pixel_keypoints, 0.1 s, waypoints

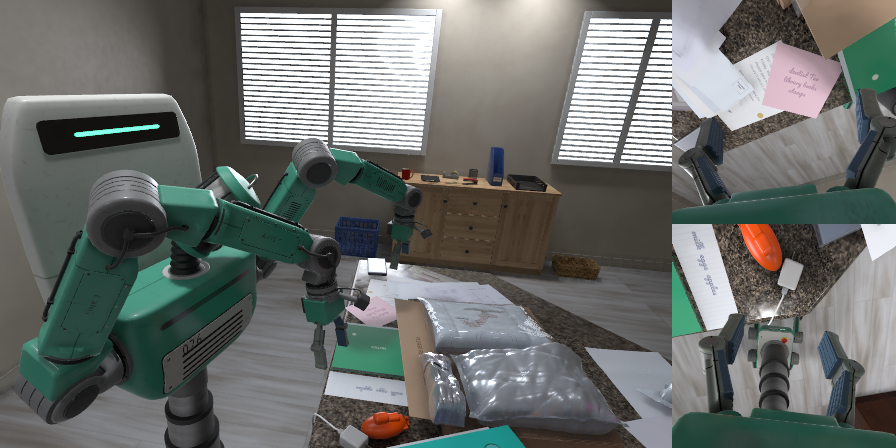R -7 267 820, 14 96 23, -51 27 -82, 74. L 206 120 1278, -4 94 34, -42 30 -86, 116. Base. Camera 1655, 4 -94 -35

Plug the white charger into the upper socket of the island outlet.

R481640530506702510484735525 L566502500556566500568542500 B500500500
